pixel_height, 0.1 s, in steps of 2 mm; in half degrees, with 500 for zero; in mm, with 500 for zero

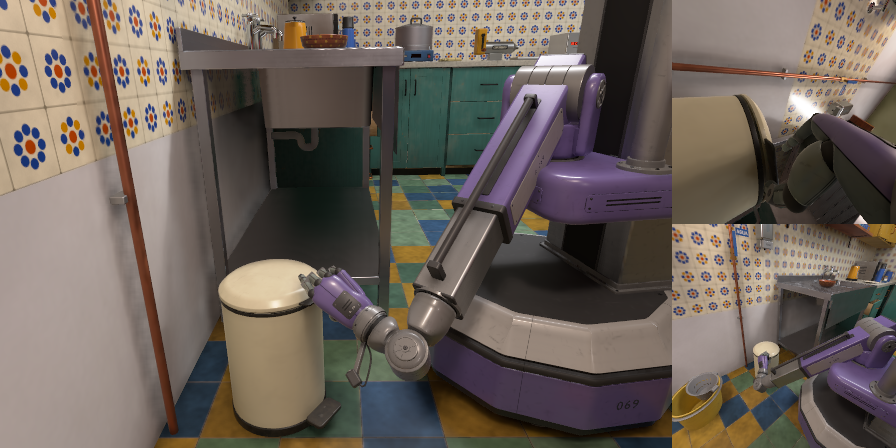R -49 393 728, -37 21 91, -65 -75 -9, 27, tips 16 16 122, 15 79 123, 6 36 87, -8 31 78, -19 32 70. Camera 714, -1 34 94, 100 2 0

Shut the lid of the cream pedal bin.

R313290159501500501499t498501500i500500500m500500500r500500500l501500500
